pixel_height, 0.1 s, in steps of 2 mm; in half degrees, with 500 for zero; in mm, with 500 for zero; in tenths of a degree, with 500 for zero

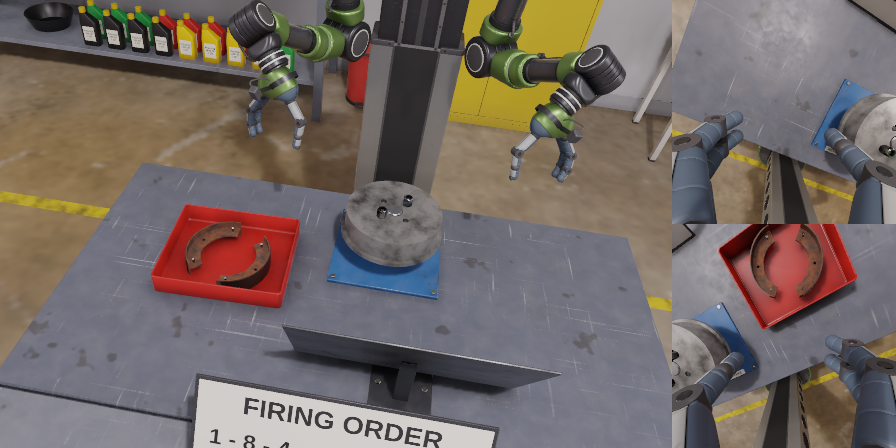R -81 718 1070, -3 98 -18, -86 6 50, 89, tips 0 -54 146, 12 53 147, -12 52 147. L 483 718 986, -3 98 -21, -98 -7 -19, 89, tips 0 54 145, 12 -52 147, -12 -53 147. Base. Camera 1821, 5 67 74, 100 -7 0

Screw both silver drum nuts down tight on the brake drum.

done
